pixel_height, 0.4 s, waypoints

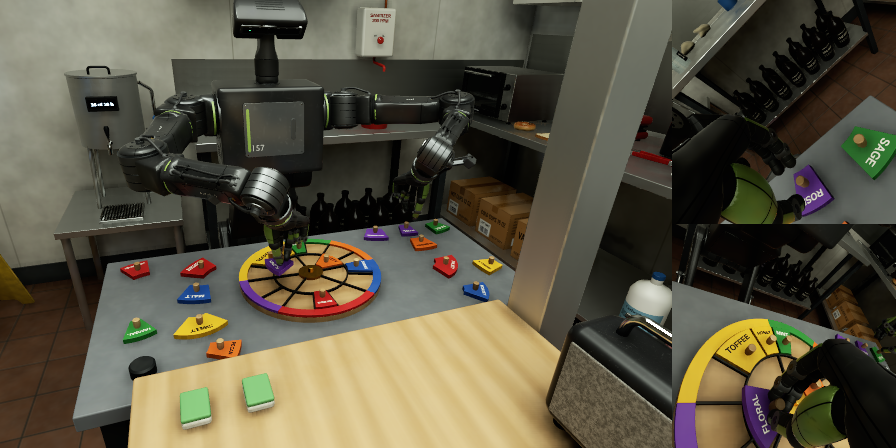R -100 445 771, 1 100 6, 21 -6 98, 3, tips 15 36 124, 24 56 126, 6 53 125, -10 43 56, -22 42 51. L 217 452 1045, -2 100 5, 22 6 -97, 27, tips 15 -26 124, 24 -68 125, 7 -68 125, -10 -40 66, -21 -39 60. Base. Camera 522, 1 43 90, 100 -3 0

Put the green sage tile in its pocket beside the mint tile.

R290260063490484511497t502508498i499493498m500499499r500500500l501500501 L433205068500523499501t500500500i500499500m500500500r500500500l500500500 B500500500
